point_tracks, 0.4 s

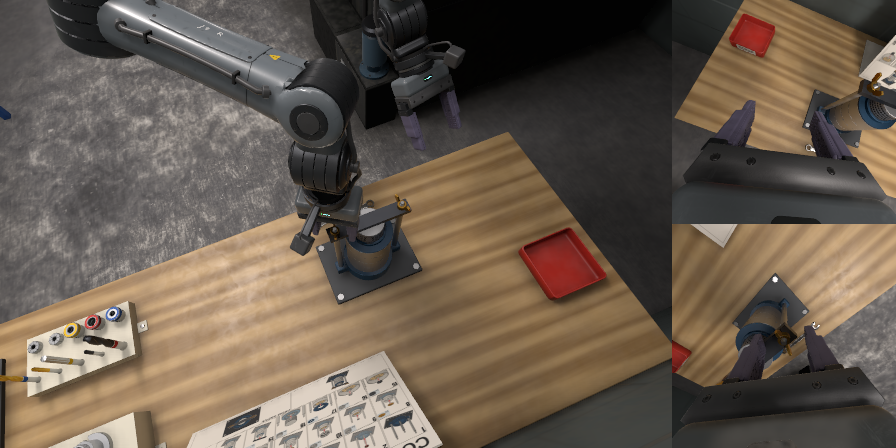R -2 8 643, 8 42 90, -97 -17 16, 56. L 196 -178 705, 41 80 44, -83 52 -18, 77. Base. Camera 821, -7 -42 -90
0: (327.4, 194.5, 0.535)
1: (354.7, 231.4, 0.637)
2: (313.2, 224.2, 0.649)
10: (416.6, 71.0, 0.651)
11: (415.8, 143.8, 0.696)
12: (454.9, 119.9, 0.713)
base: (0.000, 0.000, 0.000)

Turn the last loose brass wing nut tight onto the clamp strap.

0: (327.0, 192.6, 0.529)
1: (355.9, 230.2, 0.632)
2: (311.6, 222.7, 0.644)
